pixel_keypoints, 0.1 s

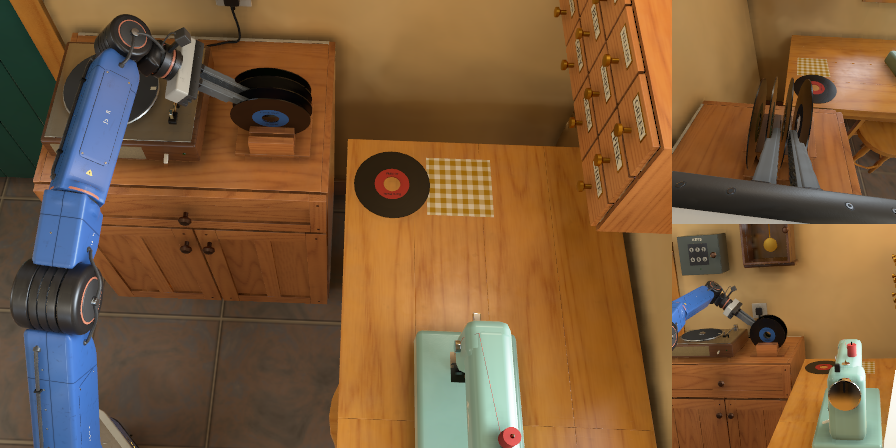R -197 -272 1457, 76 26 60, -5 94 -35, 13. Camera 2131, 1 -44 -90

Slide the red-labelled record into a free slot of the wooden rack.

R354276495405298496404318496
